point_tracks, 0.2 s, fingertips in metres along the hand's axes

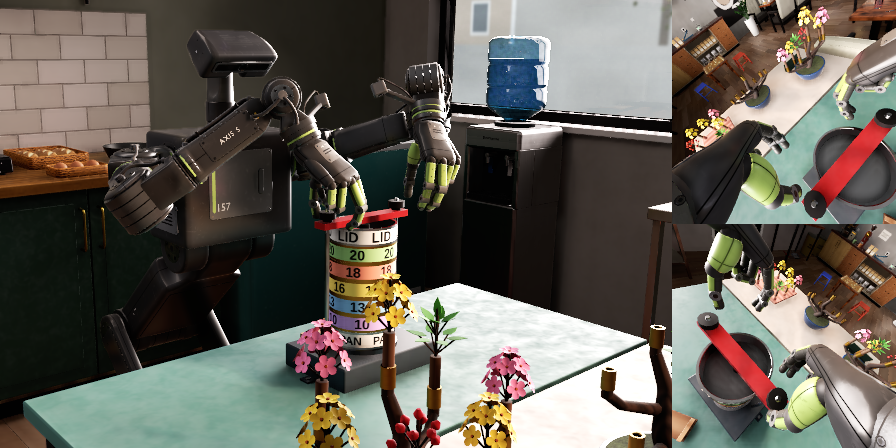R -1 -13 1374, -4 90 44, 86 25 -45, 55, tips 14 11 125, 23 81 125, 6 82 125, -10 40 66, -22 39 60. L 148 -49 1439, -22 94 27, -37 -34 86, 54, tips 15 -12 124, 24 -81 125, 6 -81 125, -10 -41 66, -22 -39 60. Base. Camera 587, 1 -98 -22
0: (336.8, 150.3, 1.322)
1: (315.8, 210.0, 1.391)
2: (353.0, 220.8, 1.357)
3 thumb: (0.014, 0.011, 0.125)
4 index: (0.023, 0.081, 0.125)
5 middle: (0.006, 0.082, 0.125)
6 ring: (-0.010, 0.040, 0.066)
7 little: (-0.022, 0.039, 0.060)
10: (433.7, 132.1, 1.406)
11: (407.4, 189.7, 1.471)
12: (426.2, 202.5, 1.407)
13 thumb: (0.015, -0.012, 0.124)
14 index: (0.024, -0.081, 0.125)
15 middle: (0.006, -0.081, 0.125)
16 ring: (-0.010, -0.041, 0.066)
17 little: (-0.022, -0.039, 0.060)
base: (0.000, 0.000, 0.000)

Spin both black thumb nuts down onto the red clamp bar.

0: (338.0, 150.4, 1.323)
1: (320.6, 211.1, 1.389)
2: (350.4, 219.8, 1.361)
3 thumb: (0.018, 0.017, 0.125)
5 middle: (0.006, 0.083, 0.125)
7 little: (-0.021, 0.039, 0.060)
10: (433.8, 132.3, 1.406)
11: (407.5, 189.9, 1.471)
12: (426.3, 202.7, 1.407)
13 thumb: (0.015, -0.011, 0.124)
15 middle: (0.007, -0.081, 0.125)
16 ring: (-0.010, -0.041, 0.065)
